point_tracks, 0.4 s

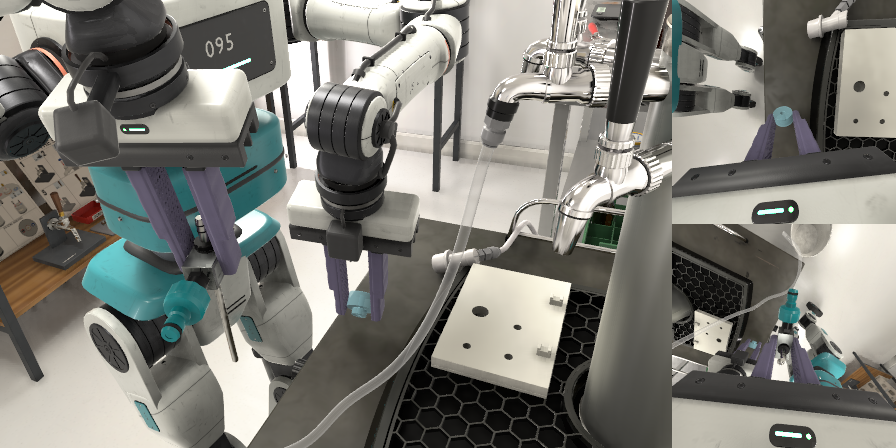R -108 26 495, 11 68 72, -99 -2 16, 26. L 29 96 702, 7 73 68, 96 14 -25, 32. Base. Camera 1417, -7 -84 -54
0: (162.1, 142.8, 0.409)
1: (233.5, 254.7, 0.492)
2: (182.0, 253.1, 0.499)
10: (353.9, 231.1, 0.621)
11: (380.0, 307.2, 0.696)
12: (338.3, 299.6, 0.709)
base: (0.000, 0.000, 0.000)

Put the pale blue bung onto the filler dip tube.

0: (162.3, 141.7, 0.408)
1: (218.9, 253.4, 0.493)
2: (196.3, 252.7, 0.497)
10: (352.4, 214.3, 0.651)
11: (366.2, 313.1, 0.687)
12: (346.0, 297.7, 0.718)
